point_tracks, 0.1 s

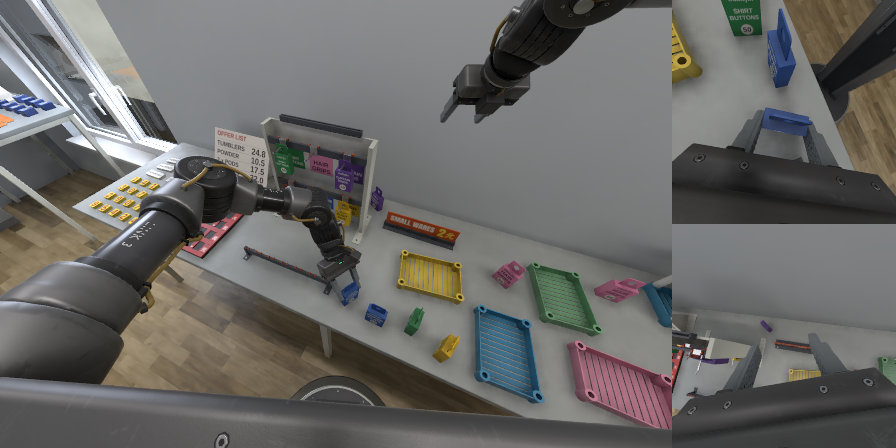R 285 -244 506, 4 10 99, 100 4 -4, 66. L 38 197 669, 33 89 31, -82 43 -38, 53. Base. Camera 692, 0 -65 -76
0: (497.2, 75.0, 0.387)
1: (441.5, 114.8, 0.508)
2: (480.4, 115.7, 0.505)
10: (334.6, 255.0, 0.631)
11: (337.8, 295.8, 0.655)
12: (357.4, 282.4, 0.683)
base: (0.000, 0.000, 0.000)

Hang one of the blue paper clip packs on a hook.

0: (497.1, 75.0, 0.387)
1: (441.4, 114.8, 0.508)
2: (480.3, 115.7, 0.505)
10: (334.4, 251.8, 0.619)
11: (338.0, 293.3, 0.644)
12: (357.3, 280.2, 0.671)
